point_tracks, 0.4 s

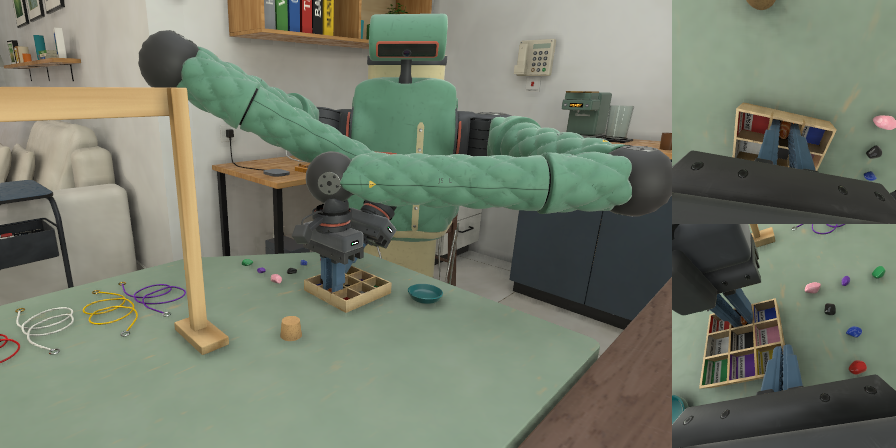R 13 85 897, -53 81 -24, -67 -23 71, 2. L -6 120 810, 1 95 31, -67 -23 71, 14. Camera 373, 1 -95 -30
0: (371.9, 217.0, 0.926)
1: (345.3, 266.4, 0.890)
2: (338.0, 263.2, 0.905)
10: (331.4, 226.5, 0.773)
11: (325.9, 285.5, 0.822)
12: (338.2, 291.7, 0.798)

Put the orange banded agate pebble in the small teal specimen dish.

0: (371.8, 217.1, 0.926)
1: (345.1, 266.5, 0.890)
2: (338.3, 263.5, 0.904)
10: (333.3, 231.6, 0.780)
11: (325.6, 290.4, 0.827)
12: (338.3, 297.0, 0.802)
